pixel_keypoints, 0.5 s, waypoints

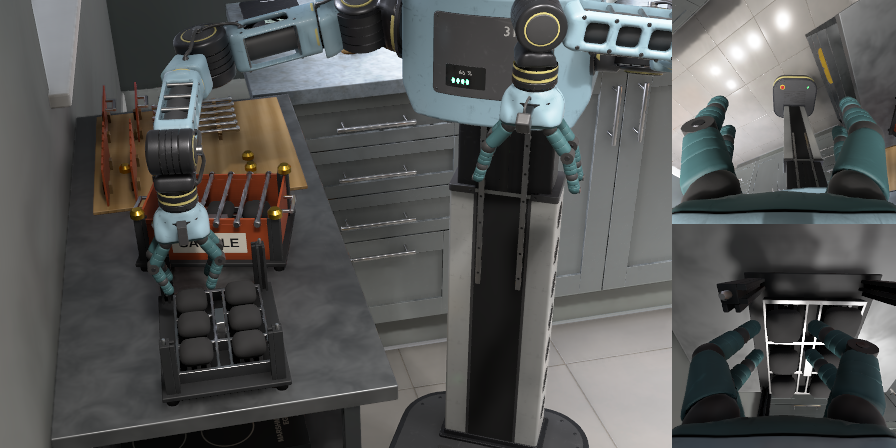R -231 84 1563, 4 86 51, 98 -13 15, 48, tips 19 -32 131, 19 33 131, -19 33 131, -19 -32 131. L 268 -71 1389, 4 86 52, -94 -14 30, 112, tips 19 66 131, 19 -66 131, -19 -66 131, -19 66 131. Base. Camera 960, -4 -86 -51

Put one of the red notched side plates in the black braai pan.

R330392507327495508351491505t500516500i500484500m500485500r500517500 L695304500 B500500500
